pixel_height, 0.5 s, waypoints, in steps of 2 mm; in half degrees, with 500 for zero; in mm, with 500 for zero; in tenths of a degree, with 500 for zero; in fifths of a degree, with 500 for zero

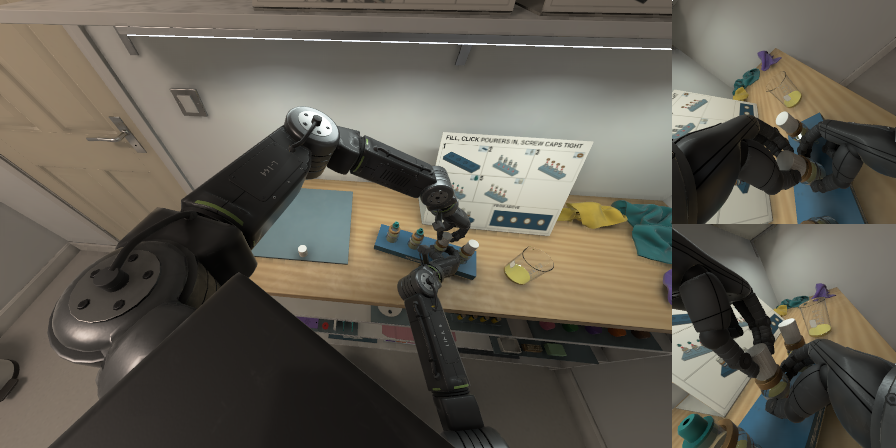R 310 572 349, 14 45 88, 99 0 -16, 29, tips 12 17 105, 19 59 105, 5 59 105, -8 36 47, -18 35 43. L 310 520 356, -2 100 0, -100 -2 2, 19, tips 14 -22 105, 20 -54 106, 5 -54 105, -8 -34 51, -17 -33 46. Base. Head 36 52. Camera 1480, 0 79 61, 100 0 0

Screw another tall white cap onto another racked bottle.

R439248454500500500486t502529490i499484495m499486495r500498500l500499501 L446236480498594498486t500477491i498514496m500512495r500500498l500499497 B500500500
